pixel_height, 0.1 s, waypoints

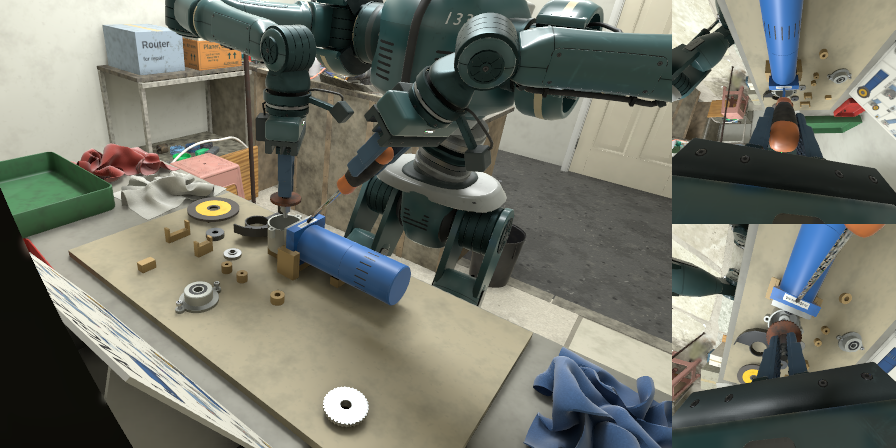R -59 298 672, 0 100 0, -5 0 -100, 11. L 58 219 581, -49 78 38, -75 -16 -64, 29. Base. Camera 438, 3 47 88, 100 -7 0

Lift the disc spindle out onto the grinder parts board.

R284185149500517500489 L366165218498500498471 B500500500
